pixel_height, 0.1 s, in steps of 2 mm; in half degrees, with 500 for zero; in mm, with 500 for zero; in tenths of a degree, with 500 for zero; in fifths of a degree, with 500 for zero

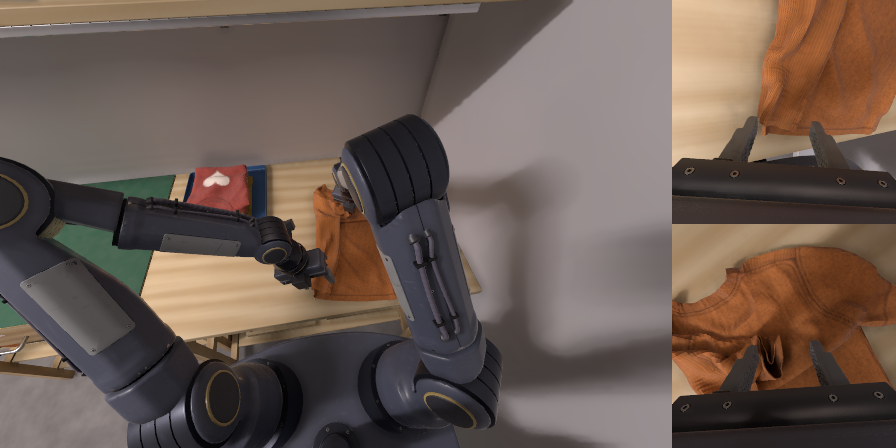R 63 611 498, 13 94 32, 93 0 -38, 59. L -45 604 253, 34 94 3, 94 -34 9, 60. Base. Head -7 54. Camera 1451, 0 81 58, 100 0 0

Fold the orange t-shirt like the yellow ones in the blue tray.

R360209419500500500500 L317280428500500503500 B500500500
